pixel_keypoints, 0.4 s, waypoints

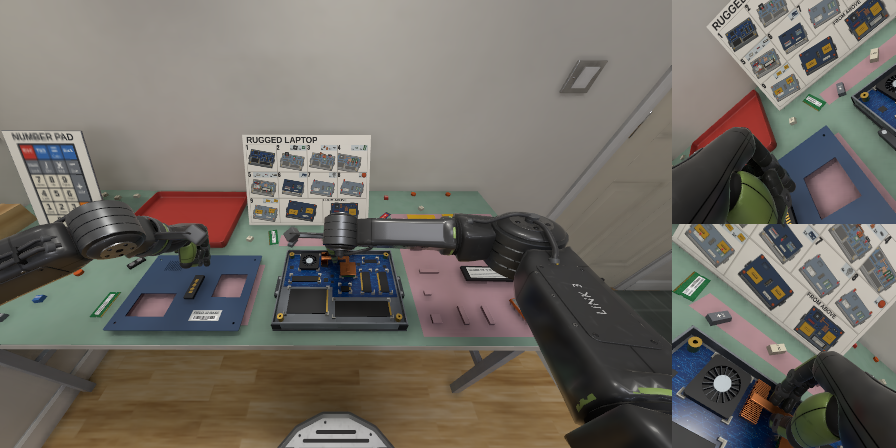R -3 92 636, 1 75 66, 2 -66 75, 5, tips 15 37 125, 24 57 126, 6 57 125, -10 43 56, -22 42 51. L -300 88 513, -2 76 65, 0 65 -76, 0, tips 21 -44 80, 17 -48 125, 6 -43 75, -10 -40 66, -22 -39 60. Base. Head 0 42. Camera 1320, 0 -74 -67

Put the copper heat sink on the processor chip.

R498501503498551508498544498t501513496i499493498m499494498r500500500l500500500 Lt501500500i500500500m500500500r500500501l500500500 B500500500
